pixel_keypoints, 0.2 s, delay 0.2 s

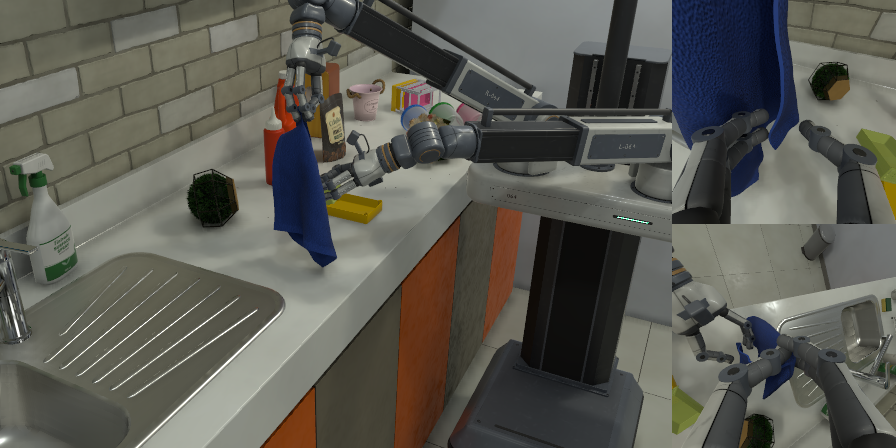R -59 -215 1358, -1 100 -10, -61 -8 -79, 0, tips 0 0 143, 12 1 146, -12 12 147. L -38 -78 1469, -90 35 27, 9 -45 89, 33, tips 0 26 146, 12 -25 147, -12 -25 147. Camera 766, 0 -89 -45

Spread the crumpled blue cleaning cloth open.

R470246500t500510495i500491495m500489495 L532412500482438495481448505t500491500i500508500m500508500
